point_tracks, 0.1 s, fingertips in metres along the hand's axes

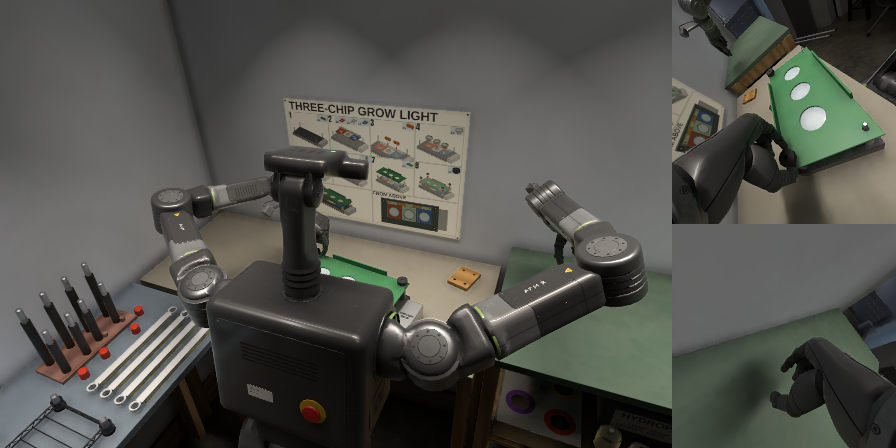R 589 91 1154, 7 84 54, 99 -11 4, 20, tips 15 22 124, 15 72 126, 6 43 74, -10 40 66, -21 39 60. L -59 78 1356, 6 84 54, -91 -17 38, 19, tips 15 -23 125, 15 -69 125, 7 -44 68, -10 -41 60, -21 -40 54. Base. Camera 896, -7 -84 -54
0: (580.3, 218.9, 1.089)
1: (562.1, 260.1, 1.153)
2: (577.6, 258.4, 1.155)
3 thumb: (0.015, 0.022, 0.124)
4 index: (0.015, 0.072, 0.126)
5 middle: (0.006, 0.043, 0.074)
6 ring: (-0.010, 0.040, 0.066)
7 little: (-0.021, 0.039, 0.060)
10: (311.3, 214.8, 1.292)
11: (309.2, 248.2, 1.364)
12: (321.0, 250.8, 1.349)
13 thumb: (0.015, -0.023, 0.125)
14 index: (0.015, -0.069, 0.125)
15 middle: (0.007, -0.044, 0.068)
16 ring: (-0.010, -0.041, 0.060)
17 little: (-0.021, -0.040, 0.054)
base: (0.000, 0.000, 0.000)

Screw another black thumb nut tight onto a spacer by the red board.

0: (580.3, 218.8, 1.089)
1: (562.1, 260.0, 1.153)
2: (577.6, 258.3, 1.155)
3 thumb: (0.014, 0.022, 0.124)
4 index: (0.015, 0.071, 0.126)
6 ring: (-0.010, 0.040, 0.065)
10: (310.9, 214.7, 1.292)
11: (308.5, 249.6, 1.357)
12: (321.6, 248.9, 1.356)
13 thumb: (0.016, -0.023, 0.125)
14 index: (0.015, -0.070, 0.125)
15 middle: (0.007, -0.044, 0.071)
16 ring: (-0.010, -0.041, 0.064)
17 little: (-0.021, -0.039, 0.057)
